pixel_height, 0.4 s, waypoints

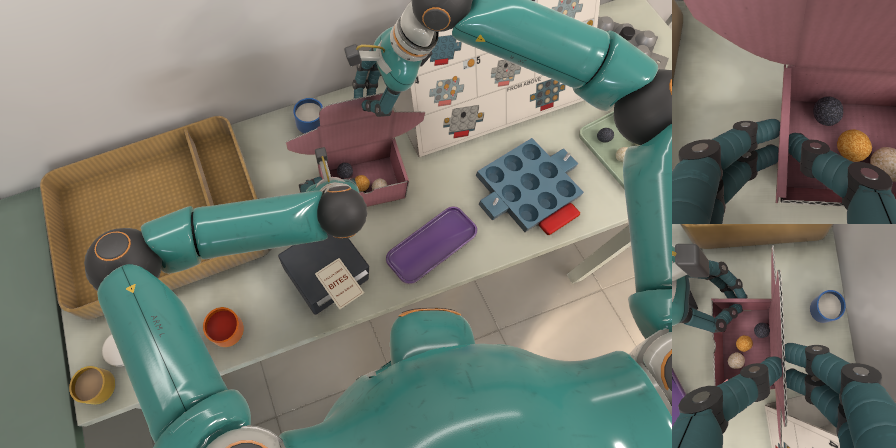R 23 666 509, -37 93 9, -23 -19 96, 0, tips 0 -8 145, 12 6 146, -12 5 146. L -53 828 435, -15 79 59, 97 1 23, 2, tips 0 9 145, 12 -10 146, -12 -10 146. Base. Camera 885, -4 92 40, 100 4 0

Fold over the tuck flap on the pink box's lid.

R369113201545492506500t500511494i500491496m500492496 L325186057500500500498t500489495i500508497m500508497 B500500500
